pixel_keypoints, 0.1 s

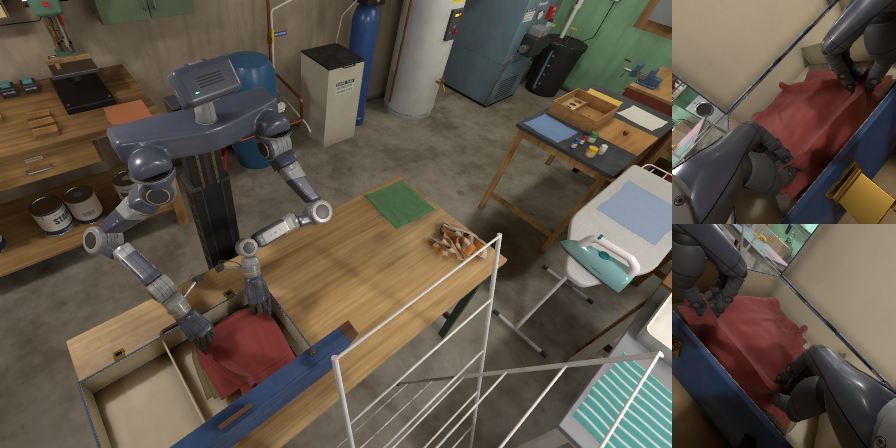R -428 384 1207, 3 73 68, 82 36 -44, 3, tips 16 33 124, 24 51 126, 2 51 126, -13 50 122, -28 85 110. L -289 311 1289, -3 77 64, -37 -60 71, 1, tips 18 -36 124, 22 -52 126, 4 -51 126, -12 -49 121, -28 -85 110. Base. Camera 1235, 9 -68 -73

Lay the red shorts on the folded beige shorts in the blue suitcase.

R363639500368663505377674496t498489500i497520500m501520500r499519501l501490500 L415595500418620508421636493t497514500i499481499m500482499r500479501l502510500 B500500500
